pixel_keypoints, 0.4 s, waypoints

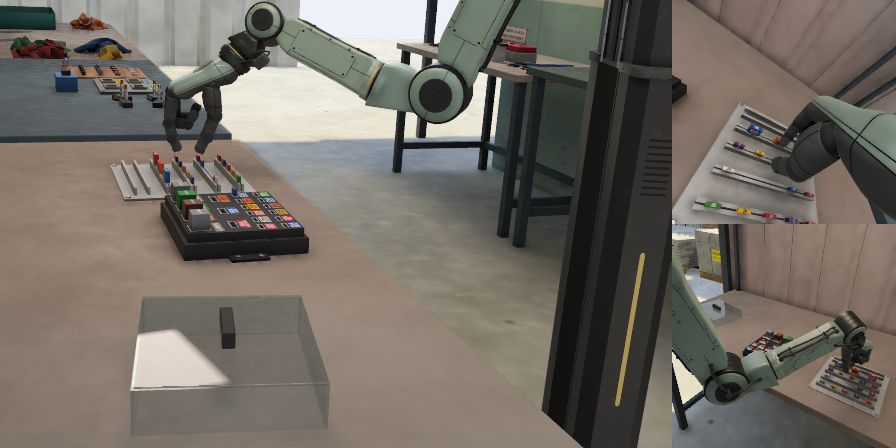R -272 -149 1595, -13 95 28, -98 -8 -18, 10, tips 19 35 149, 21 77 150, 8 52 90, -13 48 79. Base. Camera 1269, 6 -95 -29

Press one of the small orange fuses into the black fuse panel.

R353291515355387515342385515i499500499m500500500r500500500 B500500500
